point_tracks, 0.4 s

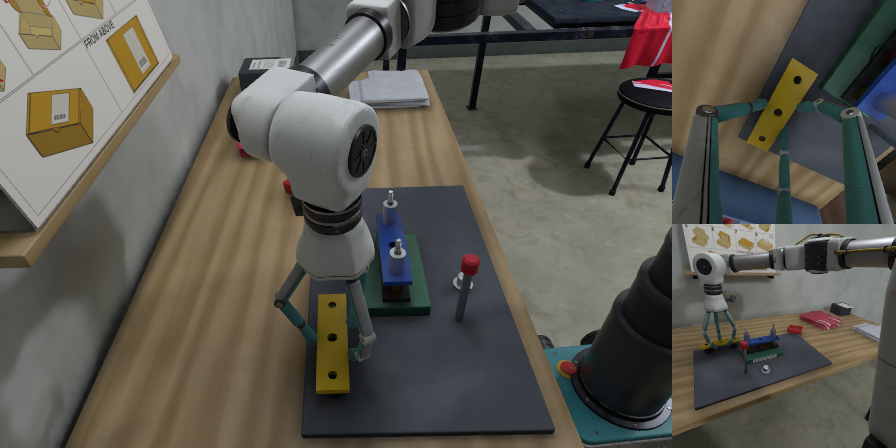R 6 149 589, 4 77 64, 100 -4 -2, 45, tips 0 -34 199, 22 14 199, -23 14 199. Camera 542, -4 -77 -64
0: (335.5, 272.7, 0.512)
1: (314.7, 337.0, 0.589)
2: (364.1, 335.3, 0.588)
3: (0.000, -0.034, 0.199)
4: (0.022, 0.014, 0.199)
5: (-0.023, 0.014, 0.199)

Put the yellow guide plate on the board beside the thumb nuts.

0: (336.1, 282.6, 0.523)
1: (320.8, 344.4, 0.600)
2: (358.1, 343.2, 0.599)
3: (0.000, -0.022, 0.197)
4: (0.021, 0.005, 0.198)
5: (-0.021, 0.005, 0.198)
